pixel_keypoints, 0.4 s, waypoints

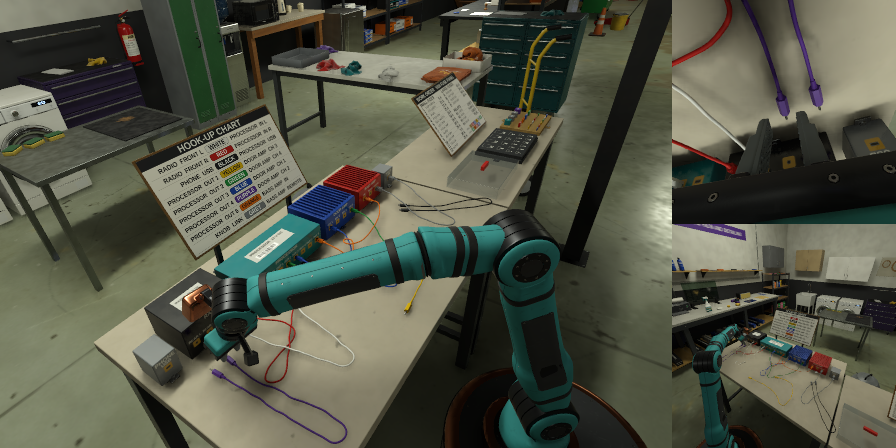R -249 297 946, -24 64 73, -63 47 -62, 28. Base. Camera 815, -5 -82 -57

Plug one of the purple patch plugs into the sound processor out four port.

R398669520403691518387711520 B500500500
